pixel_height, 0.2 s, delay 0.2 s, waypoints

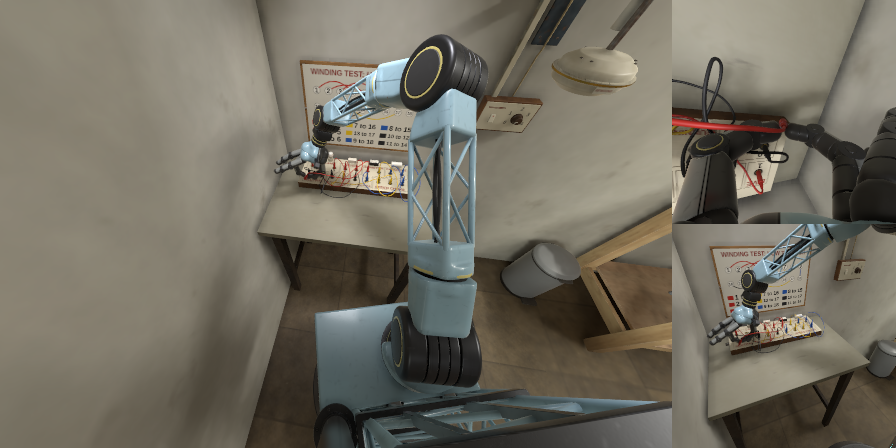R -136 686 762, -38 92 -4, -92 -38 -6, 3, tips 0 -15 159, 30 126 155, 0 11 161, -30 122 158. Base. Camera 787, 0 81 59, 100 0 0

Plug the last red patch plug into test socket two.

R305167142488428501497t500514491i500500500m500479484r500500500 B500500500
